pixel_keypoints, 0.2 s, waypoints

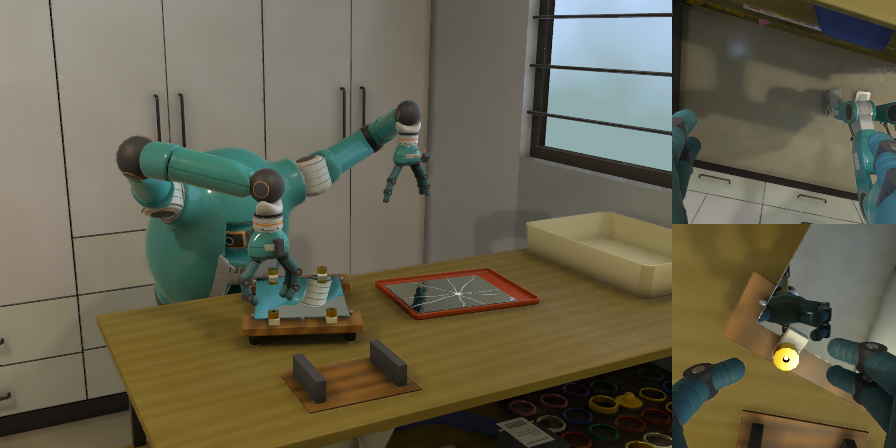R -136 152 1539, 1 97 24, 78 -16 61, 61, tips 0 -38 138, 12 40 142, -12 40 142. L 204 -88 2170, 0 96 26, -79 16 -59, 126, tips 0 75 145, 12 -74 147, -12 -74 147. Base. Camera 640, 0 -97 -26

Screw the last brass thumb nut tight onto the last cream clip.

R416504506399593505435581508t500494506i500503503m500503503 L570393500 B500500500
